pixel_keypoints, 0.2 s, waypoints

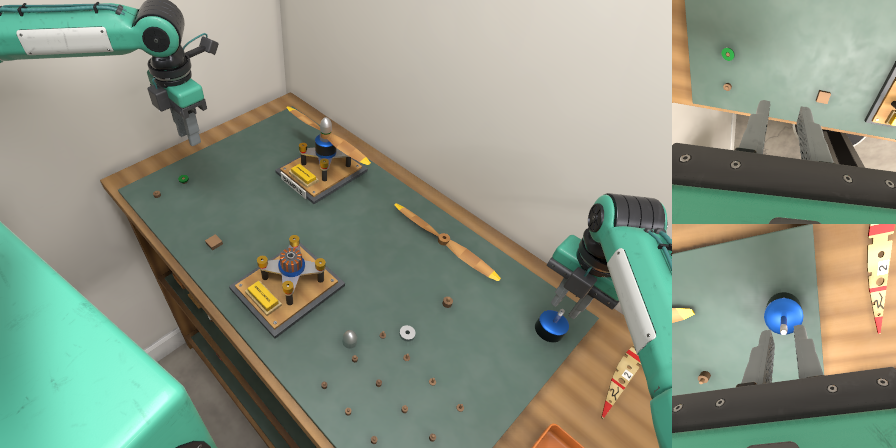R 391 136 787, -2 67 74, 67 56 -49, 21. L -284 -174 896, -1 67 74, 69 54 -48, 29. Base. Camera 769, 1 -67 -74

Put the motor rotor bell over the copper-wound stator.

R751570531711620527733643528 L338281501360373500346356501 B500500500
